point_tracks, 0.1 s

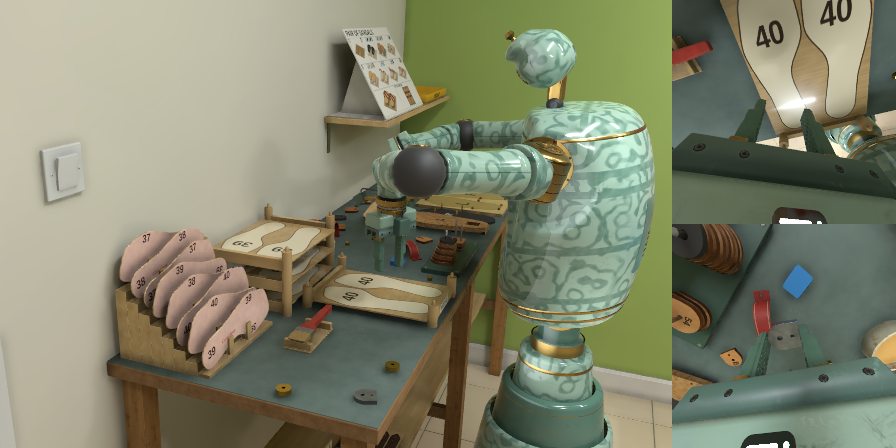R 174 -1 1859, -2 96 29, -87 13 -47, 39. L 118 86 1506, -2 95 31, 78 -18 59, 48. Base. Camera 645, 2 -95 -30
0: (400.7, 179.9, 1.825)
1: (407.5, 221.4, 1.873)
2: (389.6, 224.1, 1.845)
10: (390.4, 210.2, 1.469)
11: (399.3, 258.7, 1.526)
12: (376.6, 265.3, 1.486)
base: (0.000, 0.000, 0.000)

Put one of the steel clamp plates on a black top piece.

0: (412.2, 176.2, 1.809)
1: (414.7, 217.5, 1.862)
2: (405.5, 221.5, 1.825)
10: (375.4, 220.2, 1.416)
11: (382.2, 269.7, 1.476)
12: (364.1, 278.2, 1.428)
